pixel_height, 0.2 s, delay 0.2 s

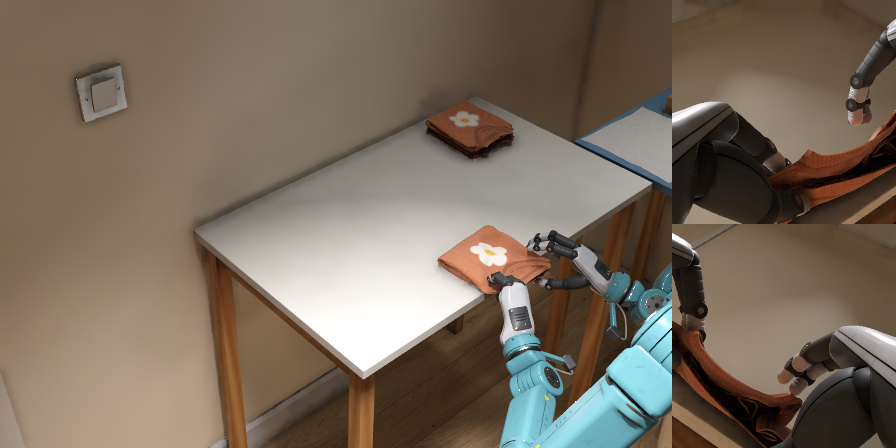R 388 1085 1302, -86 31 40, -26 -95 16, 68, tips 15 6 125, 22 88 125, 4 89 126. L 302 1079 1235, -21 31 93, 10 95 -30, 1, tips 15 -35 125, 19 -54 126, 3 -50 127. Base. Camera 1097, 0 60 80, 100 0 0

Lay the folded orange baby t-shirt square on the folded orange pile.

R531261011500500500501t500500500i500500500m500500500 L498284018500500500499t503476491i500514494m502510495 B500500500
